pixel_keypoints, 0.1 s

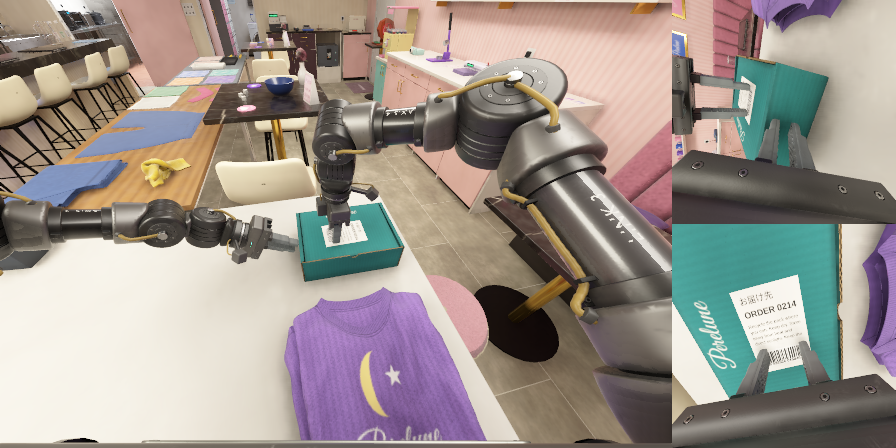R -5 21 605, -3 71 70, 21 69 -69, 42. L -119 58 609, 85 24 47, -49 68 54, 14. Base. Head 0 45. Camera 544, 0 -71 -71

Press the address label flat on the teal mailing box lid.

R499457499495497504500524494 L410516500453536500458524500 B500500500 E500500
